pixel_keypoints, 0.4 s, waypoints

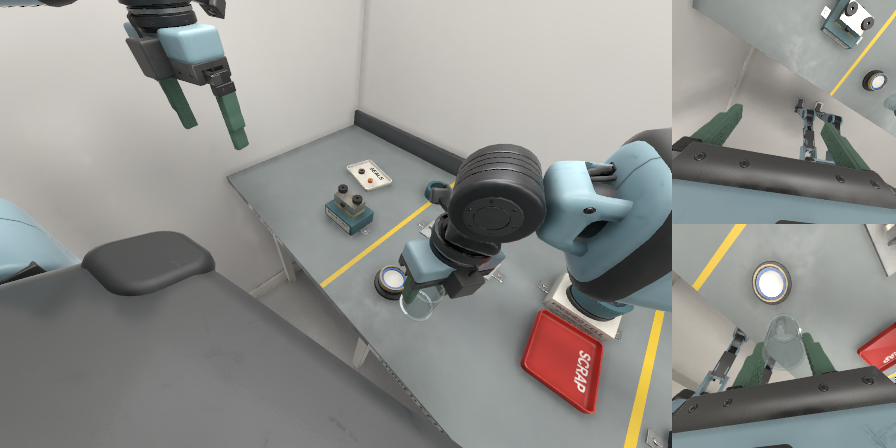R 146 109 365, 0 66 75, 98 -15 14, 50. L -190 -146 343, 0 66 75, 85 40 -35, 110. Base. Camera 1290, 0 -66 -75

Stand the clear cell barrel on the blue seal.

R586484658555565602578536642 L332202500 B500500500
